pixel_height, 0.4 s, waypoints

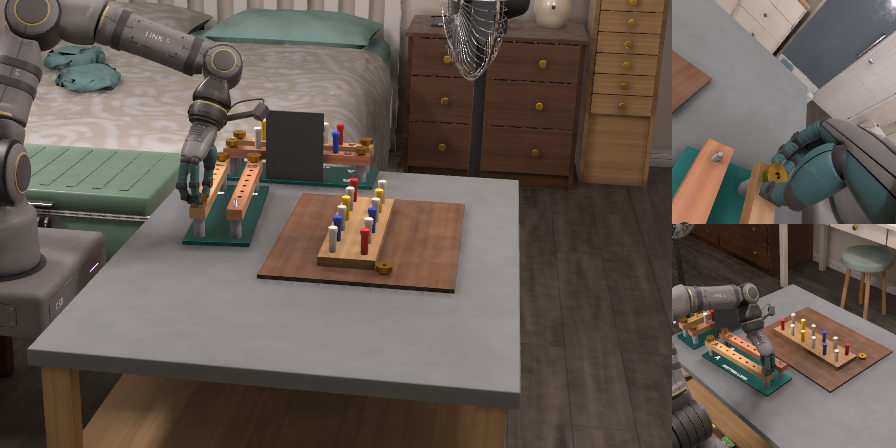R -210 580 1723, 1 100 0, -42 0 -91, 19, tips 13 22 105, 18 53 105, 3 54 106. Base. Camera 662, 1 34 94, 100 -2 0

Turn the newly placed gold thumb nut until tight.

R198193082500393500507t499496500i500505500m500505500 B500500500
